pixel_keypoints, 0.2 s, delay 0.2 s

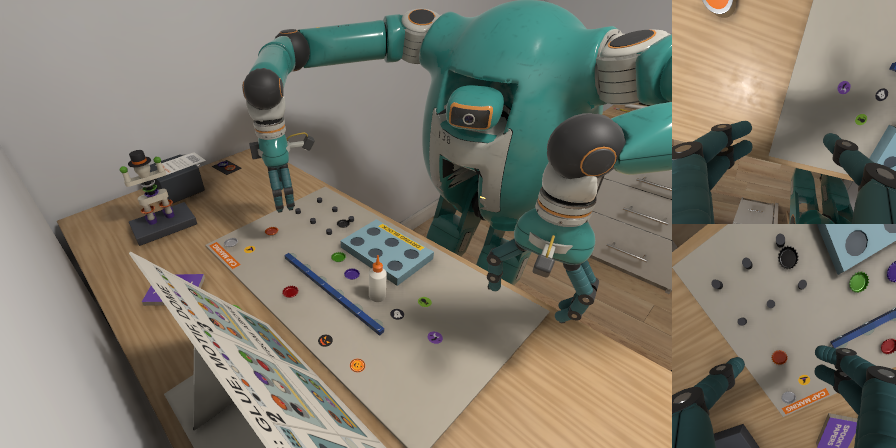R -118 -61 860, 7 80 59, 24 56 -79, 76, tips 0 -52 146, 12 41 143, -12 41 143. L 283 105 566, 5 80 60, -81 -31 50, 77, tips 0 52 146, 12 -42 144, -12 -42 144. Base. Camera 557, -5 -81 -59

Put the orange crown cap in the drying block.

R426430554437483538434512561t500516489i500491488m500491488 L715516503667598492720630513t500485490i500510486m500510486 B500500500
